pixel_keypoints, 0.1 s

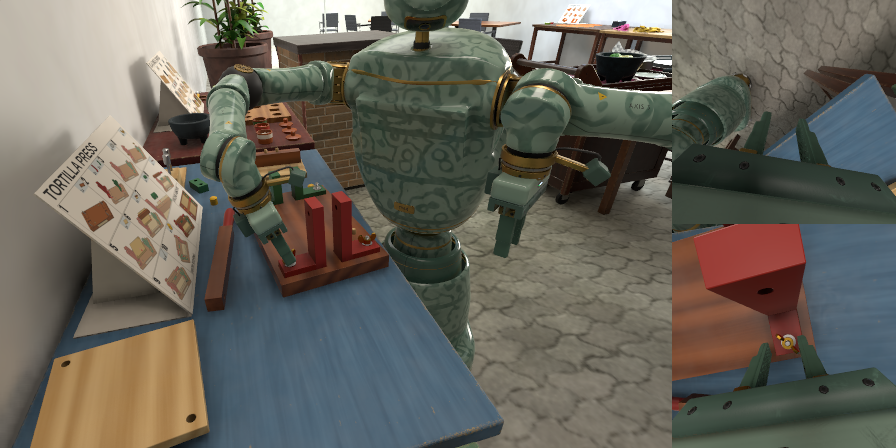R -96 52 724, 34 73 59, 40 46 -80, 38. L 268 28 603, 3 86 51, -65 40 -64, 36. Base. Camera 483, -3 -86 -51

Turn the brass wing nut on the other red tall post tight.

R406465512433527508440548514 L685419500 B500500500
